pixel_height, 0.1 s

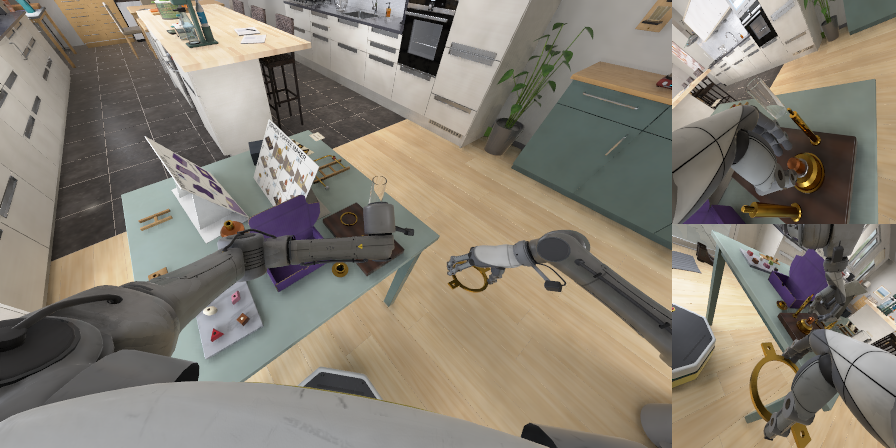R 411 634 308, 0 100 0, -92 0 38, 97, tips 9 -5 134, 26 108 136, 7 109 136, -11 47 60. L 139 629 466, -1 100 0, -17 0 -99, 30, tips 15 -28 134, 26 -74 135, 6 -74 135, -11 -44 71. Base. Camera 737, 0 78 63, 100 0 0

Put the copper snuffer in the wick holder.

R456265121501497500485t499525502i498488502m500486500r500500500 L373224154500503500507t499503500i500497500m500496500r500500500 B500500500
